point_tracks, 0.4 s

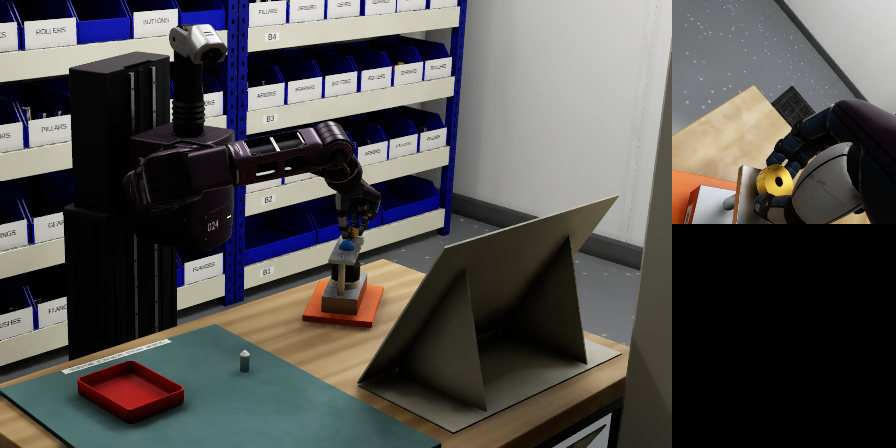R 28 12 1991, -4 95 31, 56 -24 79, 19, tips 14 22 105, 20 54 105, 5 54 105, -8 36 47, -18 35 43. Base. Camera 759, 4 -95 -31
0: (353.7, 164.4, 1.953)
1: (344.7, 232.3, 1.976)
2: (356.8, 226.9, 2.007)
3: (0.014, 0.022, 0.105)
4: (0.020, 0.054, 0.105)
5: (0.005, 0.054, 0.105)
6: (-0.008, 0.036, 0.047)
7: (-0.018, 0.035, 0.043)
base: (0.000, 0.000, 0.000)

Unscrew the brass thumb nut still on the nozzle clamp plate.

0: (354.5, 164.5, 1.953)
1: (338.8, 231.2, 1.980)
2: (363.8, 228.2, 2.001)
3: (0.014, 0.017, 0.105)
4: (0.021, 0.060, 0.105)
5: (0.005, 0.059, 0.105)
6: (-0.008, 0.035, 0.047)
